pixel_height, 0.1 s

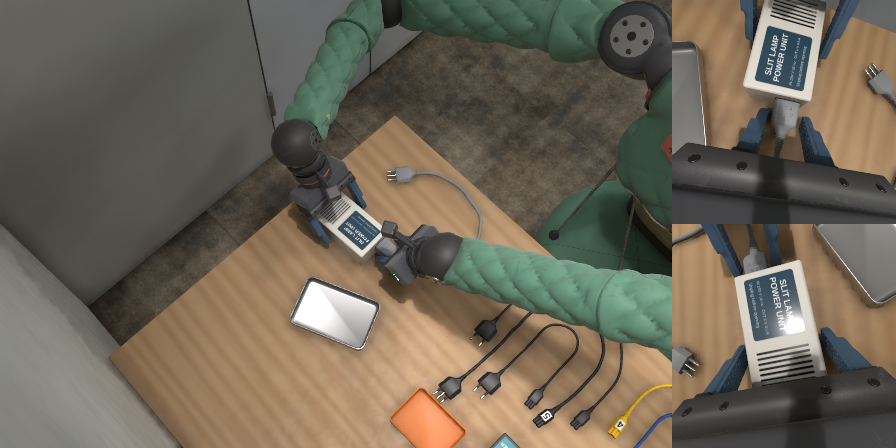R -38 1475 633, 37 86 -35, -69 0 -73, 92. L 55 1470 564, -40 83 38, 69 0 73, 42. Camera 1506, -3 92 39, 100 3 0

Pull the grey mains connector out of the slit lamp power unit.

R341219031500500500460 L390251035500500500460
